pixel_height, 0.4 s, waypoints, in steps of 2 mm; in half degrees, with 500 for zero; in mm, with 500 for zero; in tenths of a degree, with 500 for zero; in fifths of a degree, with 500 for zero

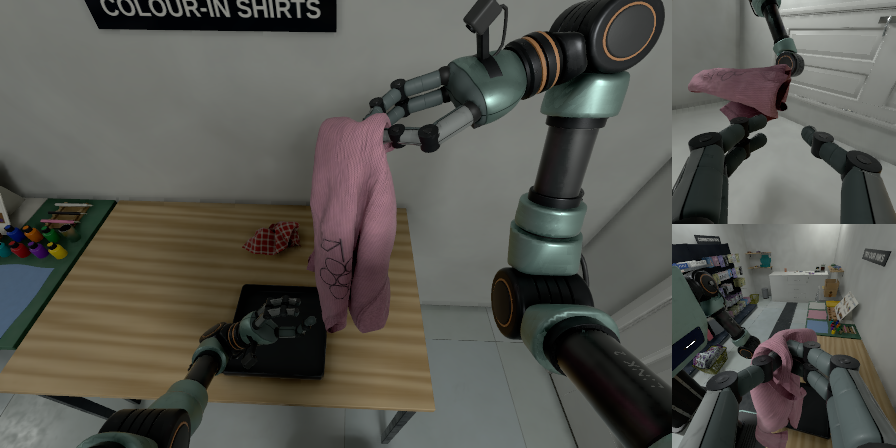R 49 198 309, -92 34 -19, -20 0 98, 0, tips 0 -8 143, 12 9 145, -12 9 145. L -71 607 285, 84 -54 4, 54 83 -12, 38, tips 0 28 146, 12 -27 147, -12 -27 147. Base. Head 0 49. Camera 1703, 0 75 66, 100 0 0

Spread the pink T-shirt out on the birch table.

R380130753500500500500t500521488i500484493m500483492 L301307552473519499499t500501500i500500500m500500500 B500500500
